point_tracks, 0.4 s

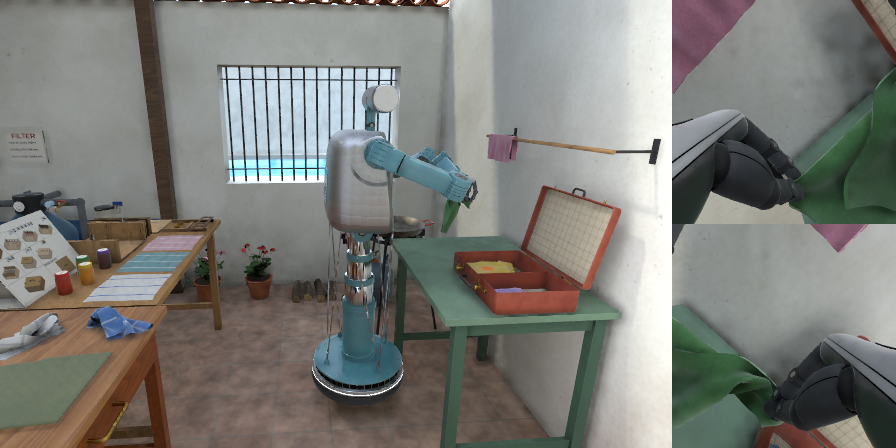R 604 -116 1817, 17 94 29, 98 -19 4, 0, tips 10 43 124, 21 40 122, 4 56 127. L 587 -168 1997, 18 94 28, -98 19 -4, 0, tips 13 -37 125, 20 -52 126, 2 -50 126. Base. Camera 682, 0 -96 -27
0: (464.4, 172.1, 1.782)
1: (464.4, 198.1, 1.817)
2: (468.6, 197.2, 1.817)
3: (0.010, 0.043, 0.124)
4: (0.021, 0.040, 0.122)
5: (0.004, 0.056, 0.127)
10: (449.0, 166.4, 1.963)
11: (449.3, 190.2, 1.996)
12: (453.2, 189.4, 1.997)
13: (0.013, -0.037, 0.125)
14: (0.020, -0.052, 0.126)
15: (0.002, -0.050, 0.126)
base: (0.000, 0.000, 0.000)

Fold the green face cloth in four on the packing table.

0: (464.4, 172.1, 1.782)
1: (464.3, 198.1, 1.817)
2: (468.6, 197.2, 1.817)
3: (0.018, 0.070, 0.111)
4: (0.018, 0.030, 0.116)
5: (0.005, 0.041, 0.120)
10: (448.9, 166.4, 1.963)
11: (449.3, 190.2, 1.997)
12: (453.1, 189.4, 1.997)
13: (0.019, -0.070, 0.111)
14: (0.019, -0.033, 0.117)
15: (0.005, -0.039, 0.120)
